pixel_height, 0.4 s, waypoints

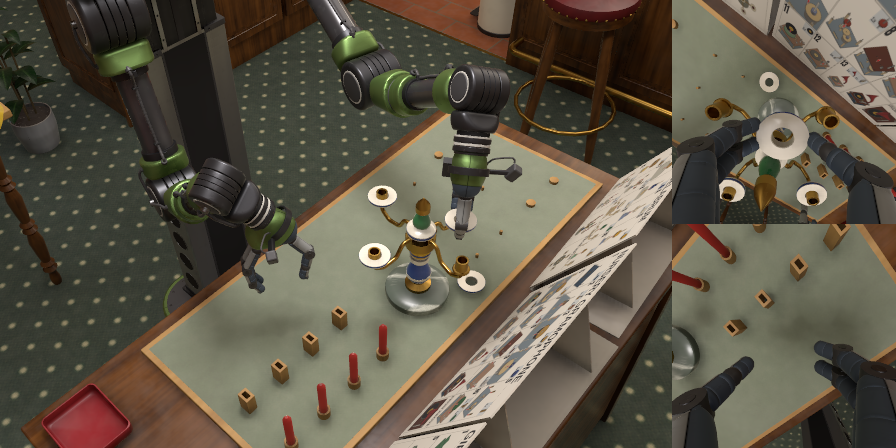R -140 967 799, 7 99 -12, -98 4 -20, 65, tips 0 -42 145, 12 41 146, -12 41 146. L 185 859 833, -1 100 2, -19 2 -98, 48, tips 0 33 145, 12 -33 146, -12 -33 146. Base. Camera 1112, -3 72 69, 100 4 0

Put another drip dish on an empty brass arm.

R280276145t500500500i500500500m500500500 L470244245499505499486t500488497i500511498m500511498 B500500500
